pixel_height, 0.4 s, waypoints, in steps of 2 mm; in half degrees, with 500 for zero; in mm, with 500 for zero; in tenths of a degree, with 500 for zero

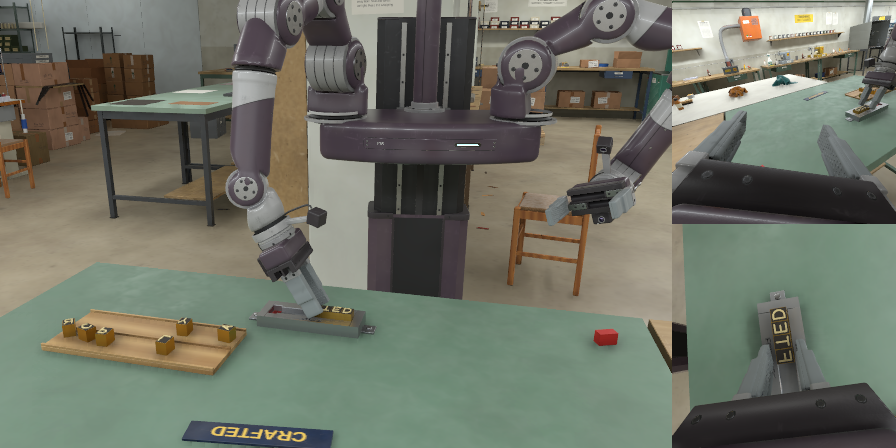R -34 423 881, 49 87 -12, -23 -1 -97, 32. L 411 279 928, -63 7 -77, -72 31 62, 94. Base. Camera 1312, 0 31 95, 100 0 0

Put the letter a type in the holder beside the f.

R312291456501507505500 L582211516500500500500 B500500500
